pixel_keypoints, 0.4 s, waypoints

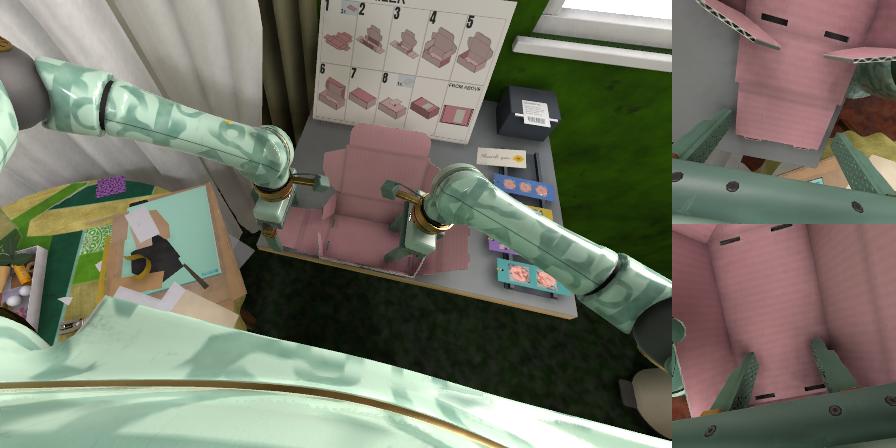R 119 38 617, -32 40 86, 21 -85 47, 60. L -108 -3 635, 1 50 86, -22 84 -49, 110. Base. Camera 1374, 0 -49 -87

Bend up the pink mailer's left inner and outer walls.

R588494511552556508558502512 L440452520 B500500500
